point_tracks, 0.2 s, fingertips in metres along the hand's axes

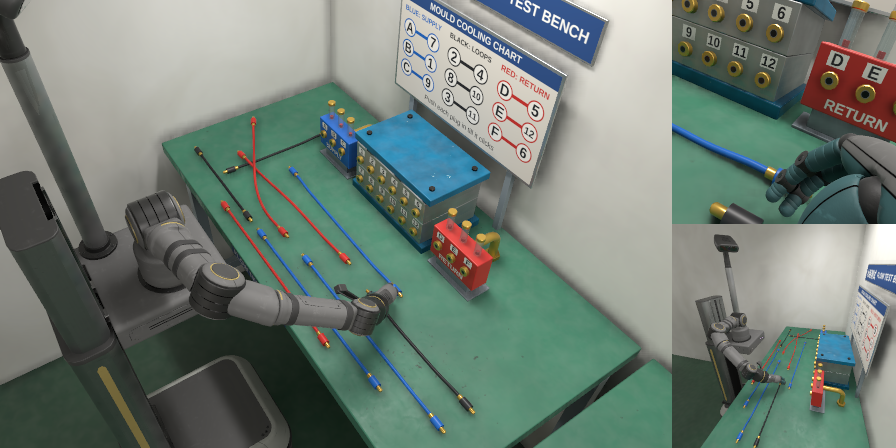R 101 181 1439, -18 26 95, 82 -49 29, 27, tips 12 19 105, 20 59 106, 5 59 105. Base. Camera 1190, 0 -69 -72
0: (389.5, 289.5, 1.325)
1: (368.5, 302.3, 1.432)
2: (384.0, 292.1, 1.446)
3 thumb: (0.012, 0.019, 0.105)
4 index: (0.020, 0.059, 0.106)
5 middle: (0.005, 0.059, 0.105)
base: (0.000, 0.000, 0.000)

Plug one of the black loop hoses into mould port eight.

0: (387.4, 290.3, 1.341)
1: (366.8, 303.0, 1.448)
2: (382.2, 292.9, 1.462)
4 index: (0.020, 0.059, 0.105)
5 middle: (0.005, 0.059, 0.106)
